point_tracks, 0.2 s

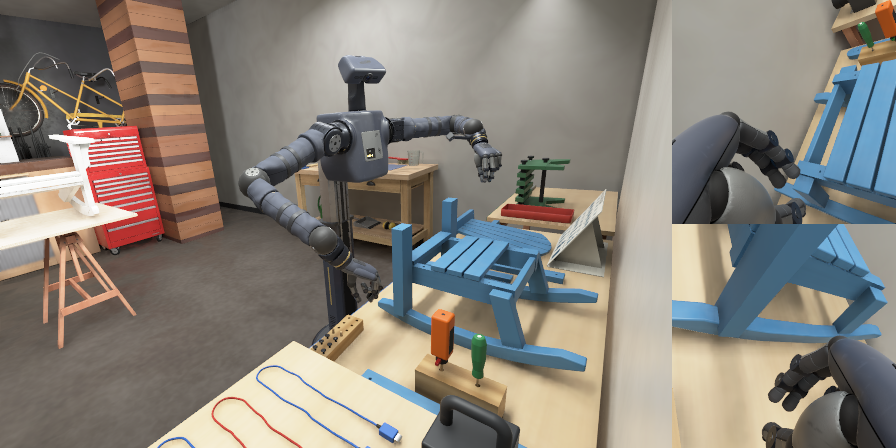R 81 210 942, 8 95 30, 98 -13 17, 17, tips 15 31 124, 24 63 125, 6 63 125, -10 40 66, -22 39 59. L 545 -167 1203, 9 99 12, -7 -12 99, 16, tips 15 -31 124, 24 -62 125, 6 -62 125, -10 -40 66, -21 -39 60. Base. Camera 664, -7 -95 -30
0: (361.0, 257.7, 0.907)
1: (357.1, 297.3, 0.939)
2: (369.4, 295.1, 0.946)
3: (0.015, 0.031, 0.124)
4: (0.024, 0.063, 0.125)
5: (0.006, 0.063, 0.125)
6: (-0.010, 0.040, 0.066)
7: (-0.022, 0.039, 0.059)
10: (482.7, 144.2, 1.188)
11: (481.4, 177.6, 1.221)
12: (486.5, 177.4, 1.185)
13: (0.015, -0.031, 0.124)
14: (0.024, -0.062, 0.125)
15: (0.006, -0.062, 0.125)
16: (-0.010, -0.040, 0.066)
17: (-0.021, -0.039, 0.060)
base: (0.000, 0.000, 0.000)

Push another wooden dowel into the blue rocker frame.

0: (345.6, 268.4, 0.926)
1: (342.2, 306.6, 0.959)
2: (354.6, 304.8, 0.963)
3: (0.015, 0.031, 0.125)
4: (0.024, 0.062, 0.126)
7: (-0.021, 0.039, 0.059)
10: (482.6, 144.3, 1.188)
11: (481.3, 177.7, 1.221)
12: (486.4, 177.5, 1.185)
13: (0.015, -0.030, 0.124)
16: (-0.010, -0.040, 0.067)
